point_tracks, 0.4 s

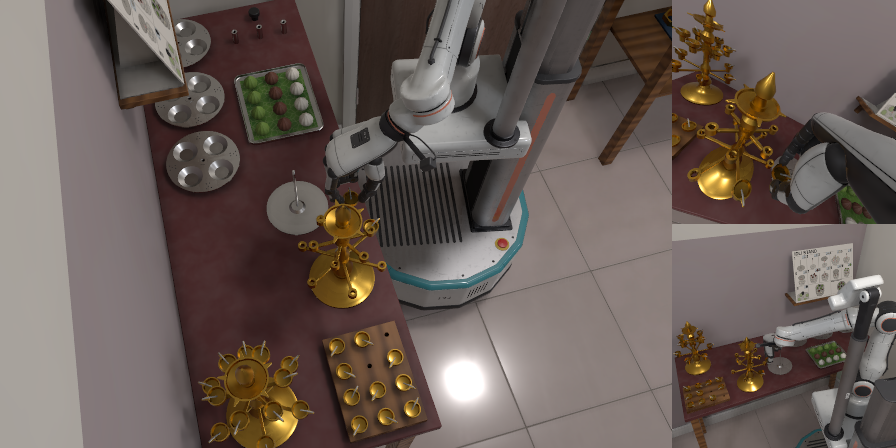R 31 -57 1353, -2 56 83, -99 10 -9, 14, tips 21 41 176, 22 90 178, 9 64 89, -14 61 79, -31 59 72. Base. Camera 1358, 0 -47 -88
0: (352.2, 159.7, 1.253)
1: (357.8, 195.3, 1.354)
2: (341.7, 196.8, 1.351)
3: (0.021, 0.041, 0.176)
4: (0.022, 0.090, 0.178)
5: (0.009, 0.064, 0.089)
6: (-0.014, 0.061, 0.079)
7: (-0.031, 0.059, 0.072)
base: (0.000, 0.000, 0.000)

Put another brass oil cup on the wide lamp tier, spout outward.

0: (330.6, 173.8, 1.266)
1: (334.3, 208.1, 1.367)
2: (325.1, 209.7, 1.364)
3: (0.022, 0.050, 0.174)
4: (0.023, 0.080, 0.176)
5: (0.009, 0.063, 0.089)
7: (-0.030, 0.059, 0.072)
